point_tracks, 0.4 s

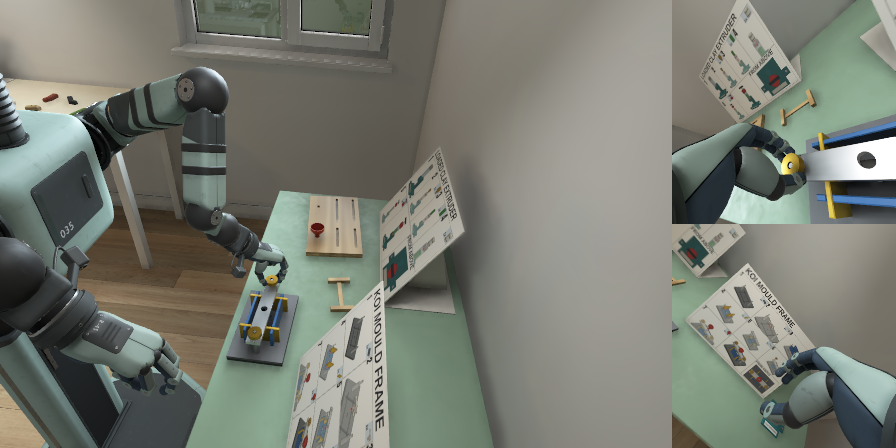R -231 190 498, -5 80 60, 99 10 -6, 34, tips 12 16 104, 20 63 105, 5 63 105, -8 34 55. L -156 134 985, -6 80 60, -87 25 -42, 22, tips 14 -22 104, 20 -56 105, 5 -56 105, -8 -35 48. Base. Camera 792, 6 -80 -60
0: (120.0, 313.3, 0.425)
1: (125.3, 375.5, 0.499)
2: (168.1, 381.0, 0.496)
3: (0.012, 0.016, 0.104)
4: (0.020, 0.063, 0.105)
5: (0.005, 0.063, 0.105)
6: (-0.008, 0.034, 0.055)
10: (268.7, 240.1, 0.913)
11: (262.6, 281.0, 0.976)
12: (278.8, 275.6, 0.994)
13: (0.014, -0.022, 0.104)
14: (0.020, -0.056, 0.105)
15: (0.005, -0.056, 0.105)
16: (-0.008, -0.035, 0.048)
base: (0.000, 0.000, 0.000)

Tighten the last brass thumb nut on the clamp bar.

0: (119.9, 313.2, 0.425)
1: (125.0, 375.6, 0.499)
2: (168.1, 381.1, 0.496)
4: (0.020, 0.062, 0.105)
6: (-0.008, 0.034, 0.056)
10: (269.1, 240.0, 0.914)
11: (265.5, 277.2, 0.987)
12: (276.1, 279.2, 0.984)
13: (0.013, -0.035, 0.101)
14: (0.019, -0.050, 0.104)
15: (0.005, -0.050, 0.103)
16: (-0.008, -0.036, 0.047)
